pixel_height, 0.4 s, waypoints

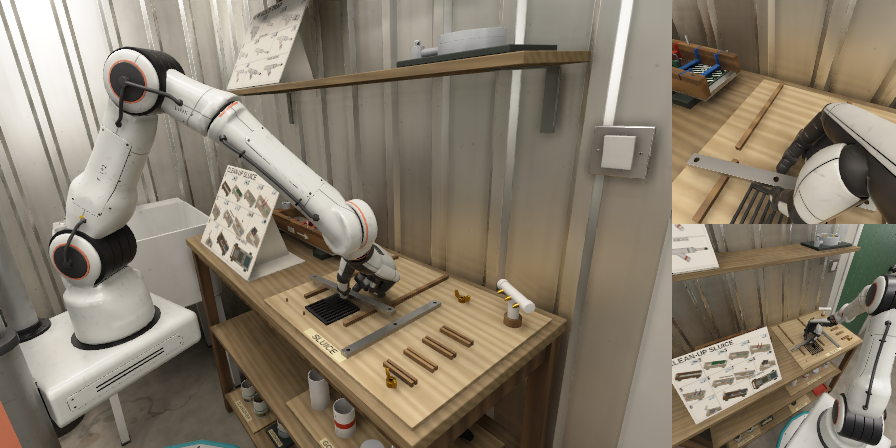R 2 448 799, -37 87 32, 77 9 63, 6, tips 19 50 175, 23 89 177, 9 64 89, -15 61 79, -31 59 72. Base. Camera 483, -2 33 94, 100 7 0

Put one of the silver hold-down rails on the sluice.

R350290035500500500512t501489501i499506501m500499508r501497509l500497508 B500500500
